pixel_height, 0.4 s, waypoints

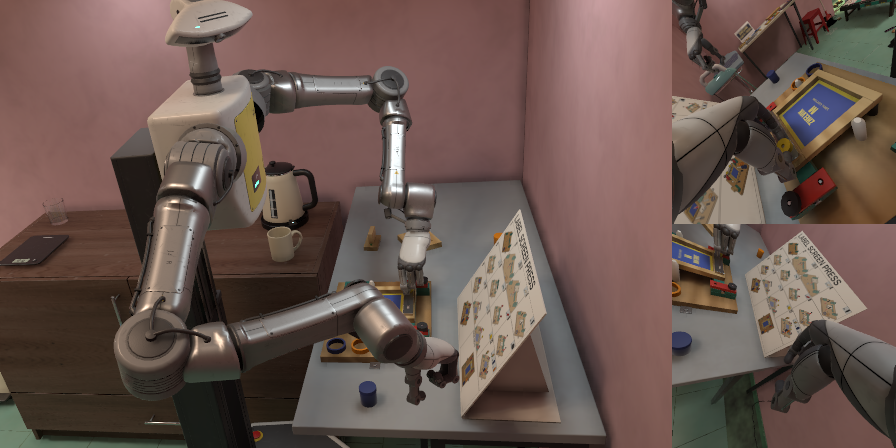R 89 770 816, 0 100 -1, 76 0 65, 17, tips 16 27 122, 17 75 123, 7 47 80, -11 43 71. L 100 849 1270, 0 100 0, 29 0 96, 8, tips 17 -34 122, 19 -69 123, 7 -47 75, -11 -43 66. Base. Camera 922, -5 45 89, 99 11 0

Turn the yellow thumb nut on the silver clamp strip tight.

R429391151500500500500t501501500i500500500m500500500r500500500 L408287075500559501492t501487495i501513495m500500495r500499495 B499500500
